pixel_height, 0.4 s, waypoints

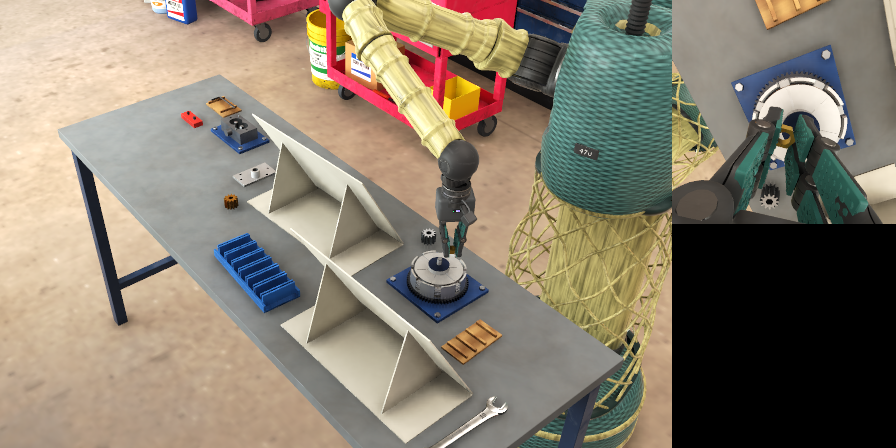R 260 1161 1397, 2 100 -1, -100 2 -2, 15. Camera 1301, 0 62 79, 100 1 0

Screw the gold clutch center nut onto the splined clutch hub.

R440247121501492501496
